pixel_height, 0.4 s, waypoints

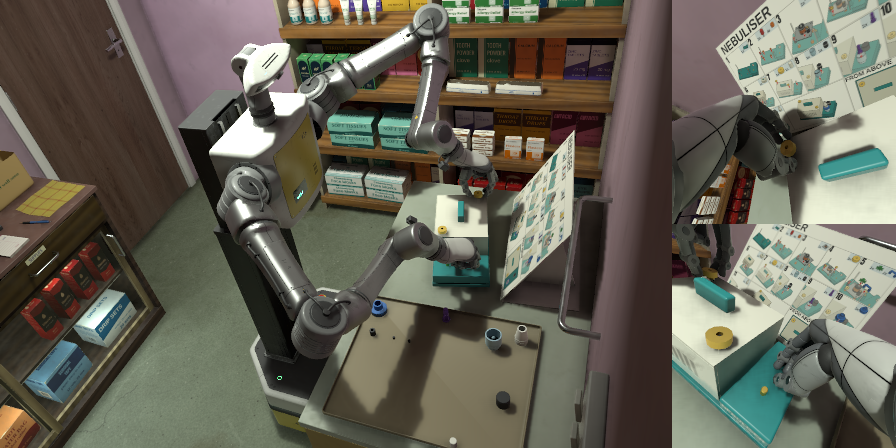R 148 1107 1057, 7 96 29, 99 -9 6, 5, tips 17 40 134, 26 61 135, 7 60 134, -11 43 72. L 233 1038 1266, 0 100 0, -100 0 -2, 31, tips 15 -27 134, 25 -74 136, 6 -74 135, -11 -44 71. Base. Camera 1168, -12 65 75, 98 18 0

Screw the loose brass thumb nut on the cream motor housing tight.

R460265049500500502495t501512497i499495498m500497499r500500495 L477191130500500500499t500500500m500500500r500500500 B500500500
